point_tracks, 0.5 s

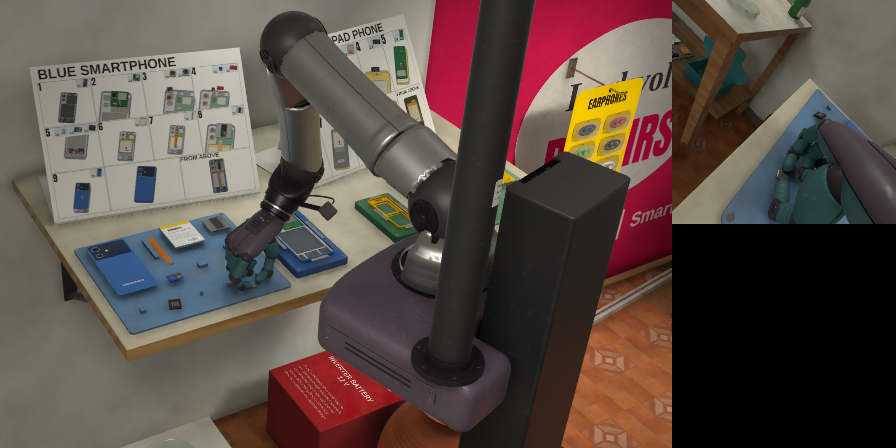R -151 113 1775, -11 87 48, -70 28 -65, 4, tips 17 33 106, 18 61 108, 6 43 74, -10 41 66, -22 39 60. Base. Camera 1042, 7 -85 -53
0: (255.3, 227.8, 1.717)
1: (255.8, 283.7, 1.782)
2: (245.7, 287.9, 1.767)
3: (0.017, 0.033, 0.106)
4: (0.018, 0.061, 0.108)
5: (0.006, 0.043, 0.074)
6: (-0.010, 0.041, 0.066)
7: (-0.022, 0.039, 0.060)
base: (0.000, 0.000, 0.000)

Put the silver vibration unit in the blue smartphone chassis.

0: (255.5, 227.9, 1.717)
1: (255.1, 284.0, 1.781)
2: (246.7, 287.6, 1.768)
3: (0.017, 0.038, 0.106)
4: (0.019, 0.051, 0.107)
7: (-0.021, 0.039, 0.059)
